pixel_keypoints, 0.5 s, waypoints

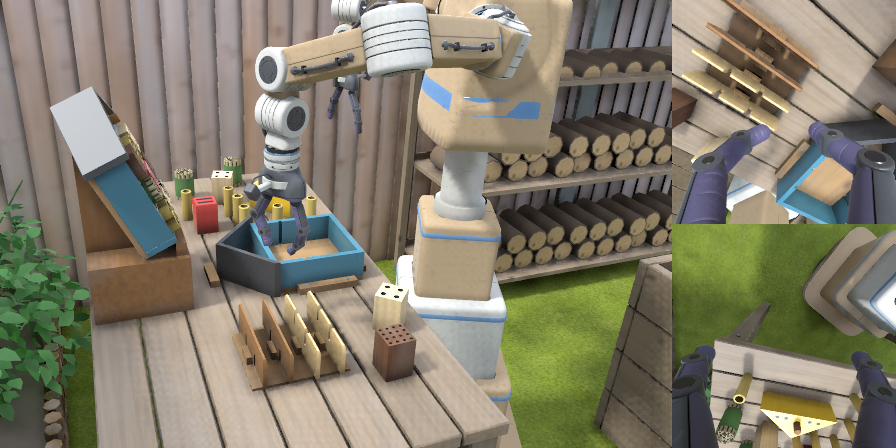R 24 -291 1801, -4 90 43, 53 39 -75, 126, tips 0 -74 146, 0 74 147. L -96 34 1127, -4 90 44, -84 -27 47, 36, tips 0 32 147, 0 -21 147. Base. Camera 715, 4 -90 -44

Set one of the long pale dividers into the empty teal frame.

R509283499494336500522356500i500500500 L454466492445557483461560502t500482497i500515494 B501501500
